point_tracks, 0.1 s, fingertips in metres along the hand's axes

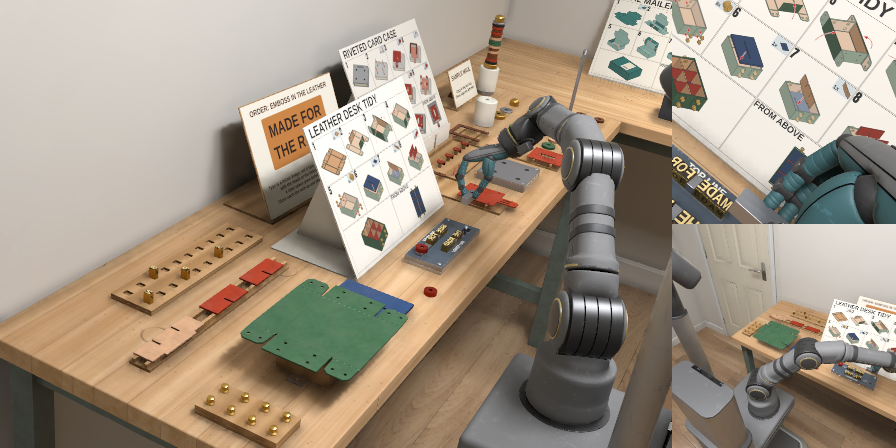R 274 -65 1901, -23 94 24, -89 -30 34, 9, tips 13 28 104, 18 50 105, 4 49 105. Base. Camera 887, 12 -88 -46
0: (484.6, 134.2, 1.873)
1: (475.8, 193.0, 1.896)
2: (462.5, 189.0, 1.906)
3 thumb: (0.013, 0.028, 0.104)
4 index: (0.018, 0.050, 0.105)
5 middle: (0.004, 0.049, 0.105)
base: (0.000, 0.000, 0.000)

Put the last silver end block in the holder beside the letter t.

0: (484.6, 137.3, 1.875)
1: (473.7, 195.4, 1.900)
2: (464.6, 192.6, 1.907)
3 thumb: (0.014, 0.042, 0.099)
4 index: (0.018, 0.041, 0.102)
5 middle: (0.004, 0.044, 0.103)
